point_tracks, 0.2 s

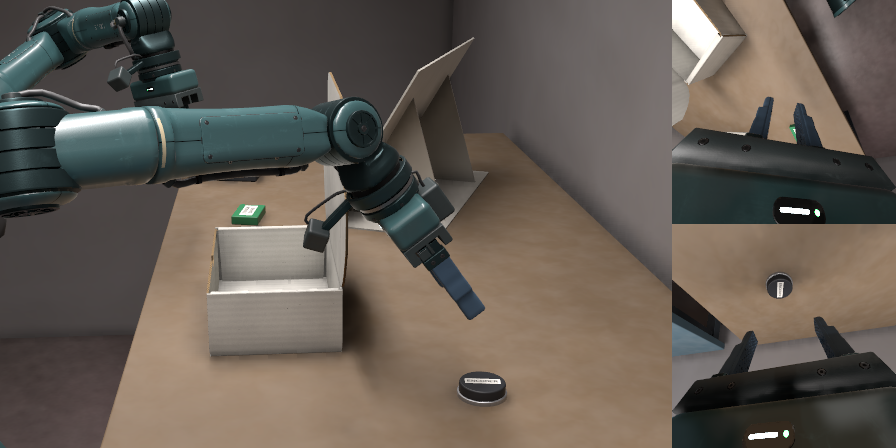R 124 67 998, 57 74 36, -20 -30 93, 80. L -227 -102 1438, 24 95 21, -68 0 73, 30. Base. Camera 500, 0 -95 -31
0: (391.6, 200.4, 0.955)
1: (471.1, 305.8, 0.952)
2: (440.4, 270.7, 1.045)
10: (160.3, 75.4, 1.412)
11: (173.1, 155.4, 1.456)
12: (192.1, 153.5, 1.420)
base: (0.000, 0.000, 0.000)

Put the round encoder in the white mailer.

0: (417.1, 236.1, 0.975)
1: (496.7, 338.0, 0.972)
2: (463.2, 301.2, 1.065)
10: (160.3, 75.4, 1.413)
11: (173.1, 155.4, 1.456)
12: (192.1, 153.5, 1.420)
